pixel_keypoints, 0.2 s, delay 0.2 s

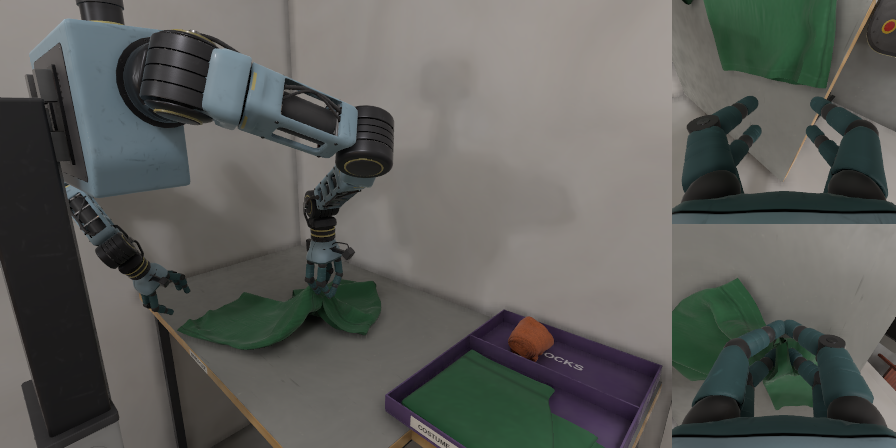R -27 163 962, 3 96 27, -65 22 -73, 0, tips 18 -4 131, 19 5 132, -19 8 133, -19 -10 132. L -454 208 1081, 34 65 67, -45 74 -49, 54, tips 18 35 131, 19 -35 131, -19 -35 131, -19 34 131. Base. Camera 574, -3 -96 -27

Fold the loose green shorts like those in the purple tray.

R487534496489602489484605489t500518490i500471482m500470482r500530483 L309573500328628498348591502t500500500i500500500r500500500 B500500500
